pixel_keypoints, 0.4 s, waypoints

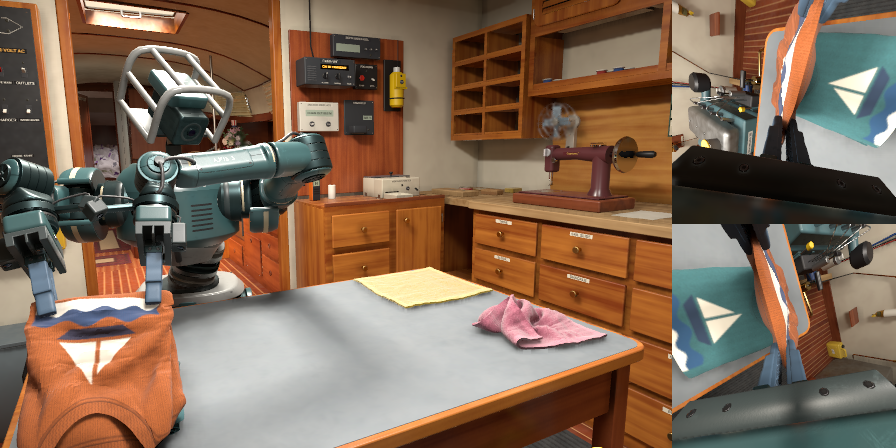R -379 112 612, 40 84 -37, 25 -49 -83, 8. L -258 104 657, 16 88 -45, -28 48 83, 7. Base. Camera 1165, -2 -99 -16

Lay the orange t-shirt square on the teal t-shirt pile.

R217569626231672611227662623 L323553619322654606321645617 B500500500
